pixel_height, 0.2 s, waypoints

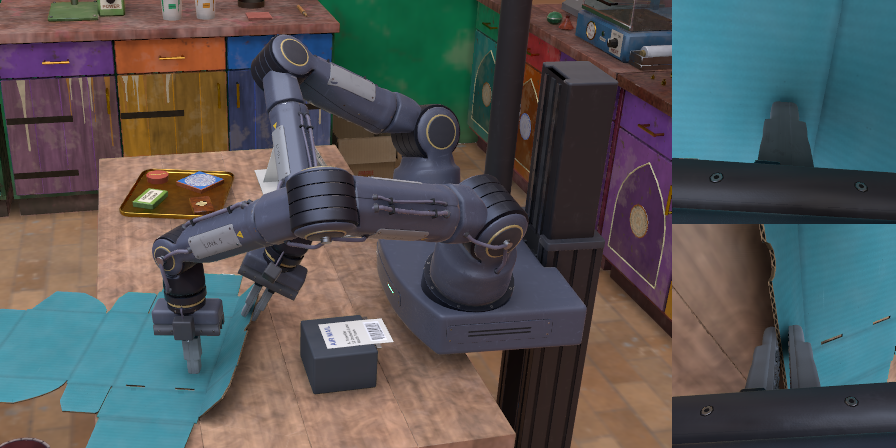R -134 867 1423, -42 90 6, -90 -43 10, 7. L -223 907 1307, 6 100 -1, 100 -6 -7, 0. Base. Camera 923, 1 44 90, 100 -2 0

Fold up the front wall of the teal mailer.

R251311054498499498511 L194369005500500501500 B500500500
